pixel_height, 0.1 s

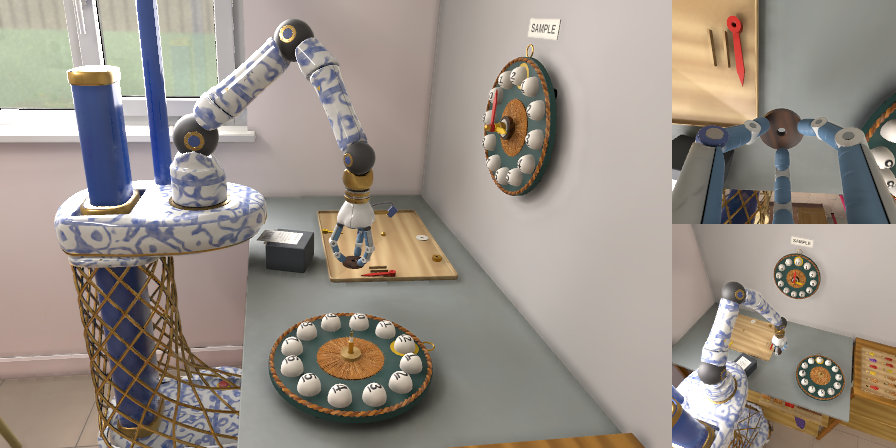R 62 558 1147, 0 100 1, -32 1 -95, 38, tips 0 -27 146, 21 14 146, -26 12 146. Base. Camera 660, 1 38 92, 100 -3 0

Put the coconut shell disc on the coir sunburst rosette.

R353262109499500499485t500521491i475483484m529486484 B500500500
